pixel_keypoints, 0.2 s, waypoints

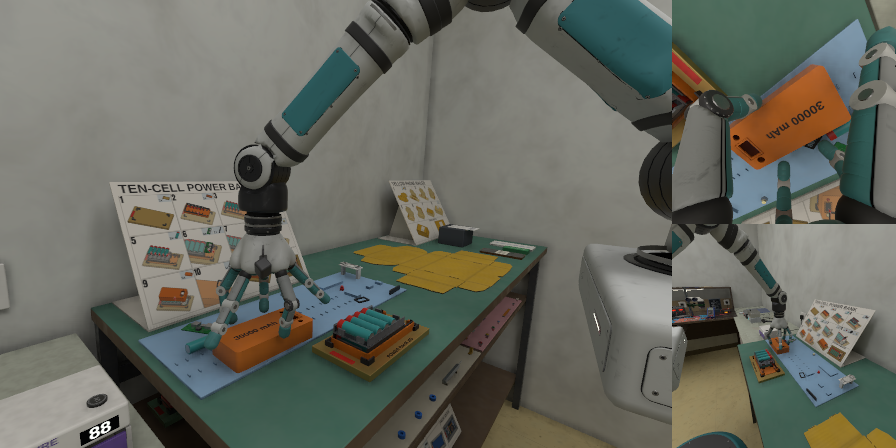R -123 160 562, -3 99 16, -74 -13 66, 92, tips 0 -54 147, 113 -37 129, 32 44 147, -32 44 147, -113 -37 129. Base. Camera 305, 3 -99 -16

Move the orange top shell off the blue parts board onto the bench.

R427550505449670502408636507t500501500i500500500m500500500r500500500l501500500 B500500500
